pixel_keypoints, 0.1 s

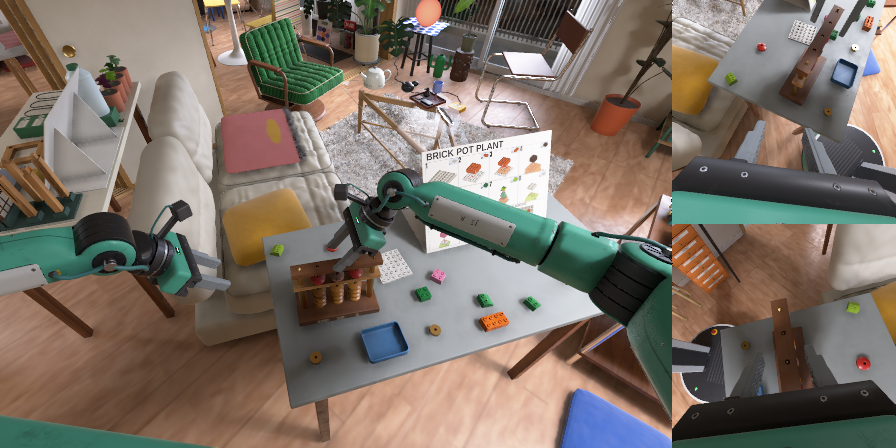R 1 68 718, -57 64 52, -20 -72 67, 53. L -232 97 644, 49 33 81, 52 63 -57, 49. Base. Head 7 47. Camera 1551, 0 -68 -73

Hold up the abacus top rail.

R534492500503565500496526500 L326550500 B500500500 E499500
